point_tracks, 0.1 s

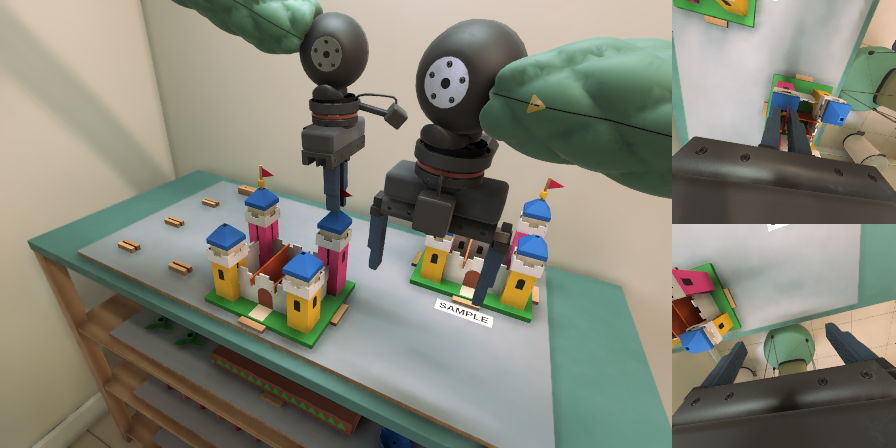R 102 57 397, -5 86 51, 88 28 -38, 110. L 1 -36 542, 1 87 49, -45 44 -78, 11. Base. Camera 441, 5 -86 -51
0: (446.2, 175.8, 0.336)
1: (371.7, 255.4, 0.422)
2: (483.3, 293.2, 0.372)
10: (334.1, 122.0, 0.484)
11: (330.7, 203.8, 0.530)
12: (339.7, 196.1, 0.554)
base: (0.000, 0.000, 0.000)

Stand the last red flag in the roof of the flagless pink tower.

0: (446.0, 175.8, 0.337)
1: (371.7, 255.4, 0.423)
2: (483.1, 293.0, 0.373)
10: (334.1, 123.5, 0.485)
11: (324.4, 210.3, 0.516)
12: (344.9, 192.7, 0.571)
